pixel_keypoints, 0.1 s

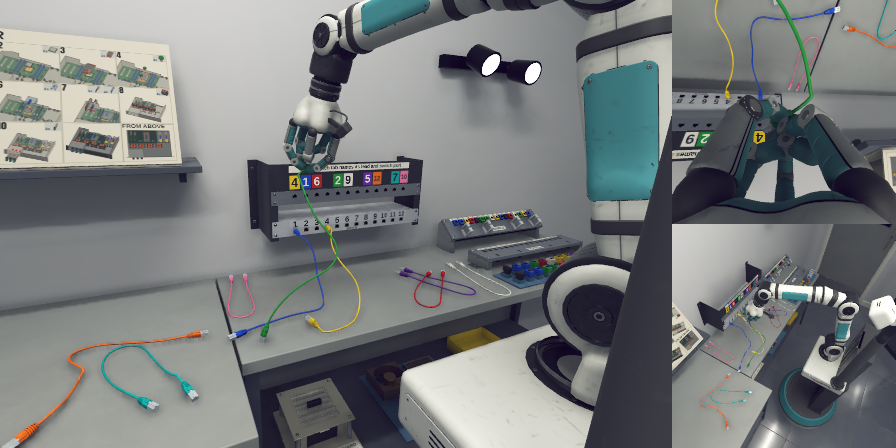R -62 -119 751, -25 85 46, -88 -40 25, 6, tips 0 -5 139, -14 5 115, 5 9 139, -8 14 140, 20 7 90. Base. Camera 1308, 2 -96 -27

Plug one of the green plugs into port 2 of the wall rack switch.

R491359548483440548475436542t500516487i496501492m496489492r504487493l499499504 B500500500
